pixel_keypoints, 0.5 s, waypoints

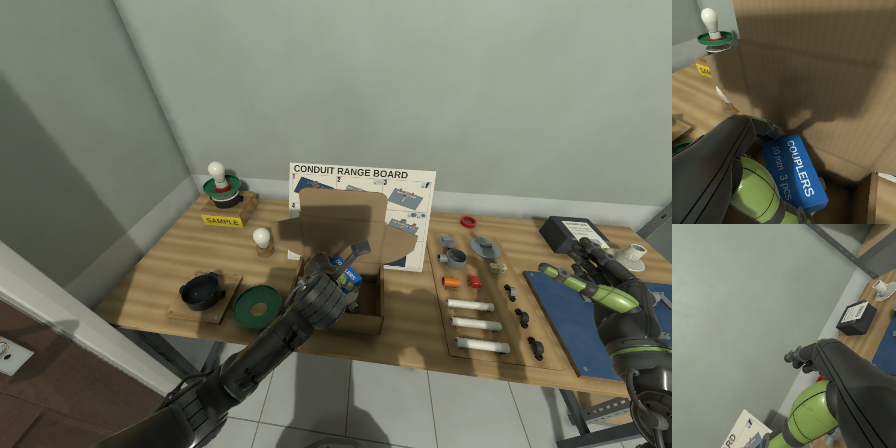R 388 55 412, -47 -66 59, 88 -30 37, 96, tips 15 -12 123, 21 106 124, 4 106 125, -13 107 122, -28 104 102. L 10 123 596, 45 37 81, 62 53 -58, 85, tips 15 3 124, 24 -97 126, 6 -98 125, -10 -43 56, -22 -42 51. Base. Camera 1432, 0 -75 -67

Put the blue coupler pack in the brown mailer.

R817642499709566500746530499 L478571545514604547492569530t500490502i500506501m500505500r500500500l500500500 B500500500
